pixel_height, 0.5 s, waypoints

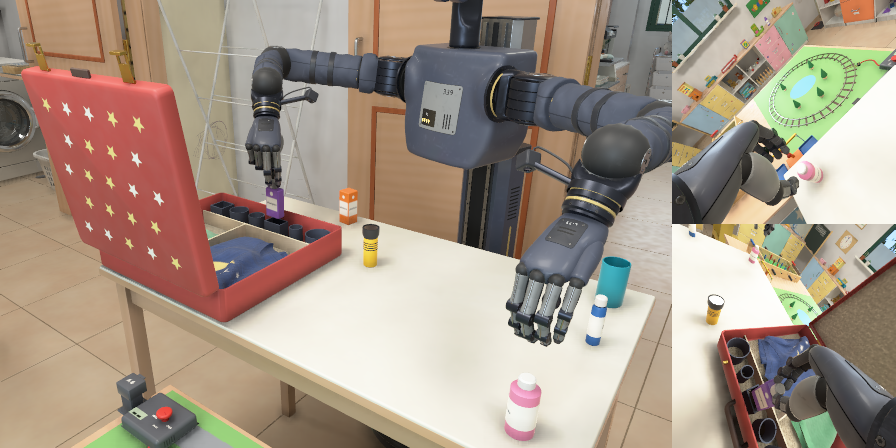R -140 379 1175, 0 100 0, 2 0 -100, 11, tips 14 32 124, 25 59 126, 5 58 125, -10 43 56, -22 42 51. L 245 370 577, 0 100 0, 75 0 66, 35, tips 15 -22 124, 21 -72 125, 4 -72 125, -13 -72 121, -28 -74 109. Base. Camera 533, 0 38 92, 100 0 0

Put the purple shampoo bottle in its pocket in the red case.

R273183142500500500489t502515495i498490496m500494497r500500500l501499501 L535320162t500500500i500499500m500500500l500501500 B500500500
